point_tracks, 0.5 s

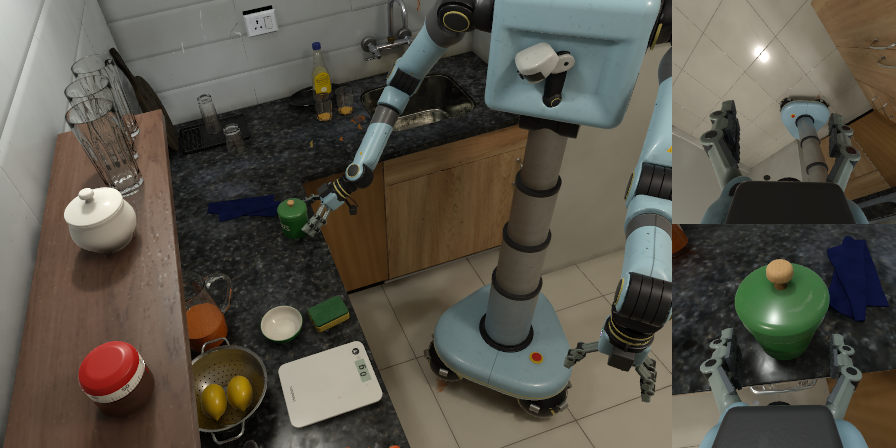R -103 -14 1614, -76 58 31, -21 -66 72, 104. L 483 275 926, 11 71 69, -88 -26 40, 104. Camera 1976, -10 -71 -69
0: (330.8, 195.7, 1.576)
1: (305.1, 231.9, 1.569)
2: (298.7, 205.8, 1.658)
10: (623.5, 339.1, 0.843)
11: (568.0, 363.6, 0.951)
12: (643.3, 390.0, 0.901)

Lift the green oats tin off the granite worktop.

0: (322.9, 200.0, 1.582)
1: (296.2, 231.6, 1.589)
2: (292.3, 213.8, 1.650)
10: (623.5, 339.2, 0.843)
11: (568.0, 363.6, 0.951)
12: (643.3, 390.1, 0.902)
